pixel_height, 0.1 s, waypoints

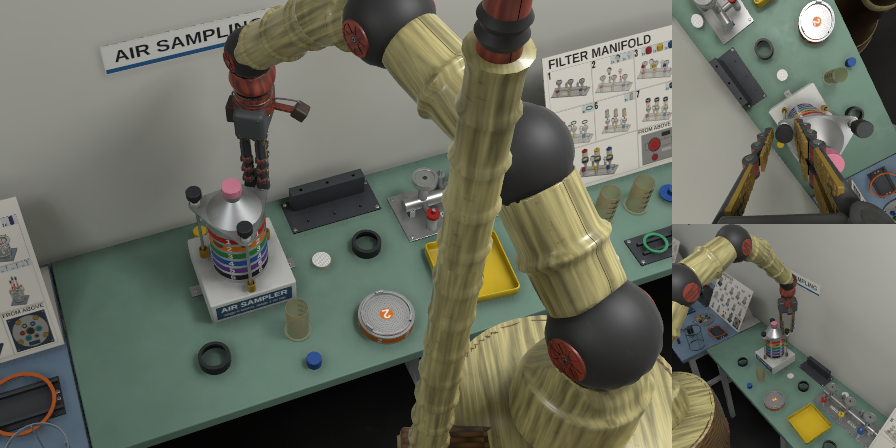R -130 1240 1111, 0 100 1, -18 1 -98, 34. Base. Camera 1500, 0 78 62, 100 -1 0

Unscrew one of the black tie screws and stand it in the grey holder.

R258168260500558501500 B500500500
